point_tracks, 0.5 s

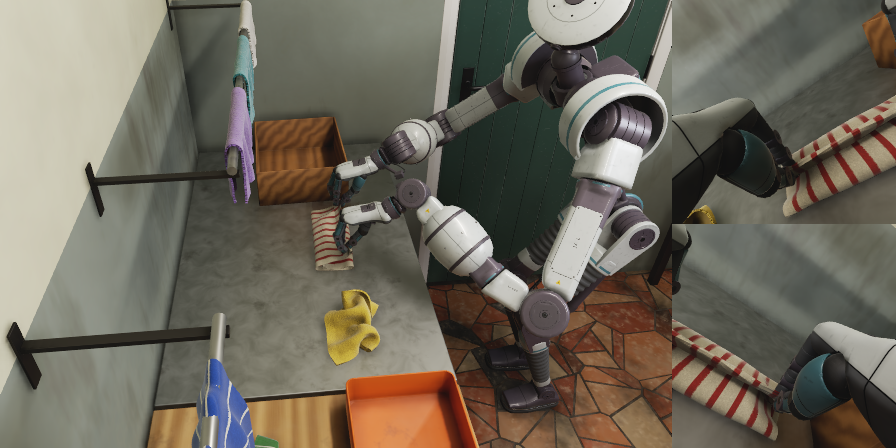R 9 -74 1826, -34 77 54, -94 -22 -27, 0, tips 20 47 155, 25 65 155, 6 60 154. L 26 58 1657, -33 78 53, 94 20 28, 0, tips 22 -48 154, 31 -65 155, 6 -60 154. Base. Camera 1913, -1 -80 -60
0: (351.5, 168.4, 1.761)
1: (340.9, 200.3, 1.829)
2: (334.9, 198.9, 1.823)
3: (0.020, 0.047, 0.155)
4: (0.025, 0.065, 0.155)
5: (0.006, 0.060, 0.154)
10: (358.9, 210.0, 1.593)
11: (347.5, 244.0, 1.660)
12: (341.0, 242.6, 1.655)
13: (0.022, -0.048, 0.154)
14: (0.031, -0.065, 0.155)
15: (0.006, -0.060, 0.154)
base: (0.000, 0.000, 0.000)

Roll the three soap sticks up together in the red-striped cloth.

0: (361.4, 172.1, 1.773)
1: (348.6, 203.4, 1.840)
2: (342.9, 201.7, 1.834)
3: (0.024, 0.076, 0.144)
4: (0.028, 0.047, 0.148)
5: (0.007, 0.053, 0.151)
10: (369.6, 213.6, 1.605)
11: (356.2, 246.9, 1.671)
12: (349.7, 245.3, 1.665)
13: (0.025, -0.074, 0.144)
14: (0.029, -0.047, 0.148)
15: (0.007, -0.052, 0.151)
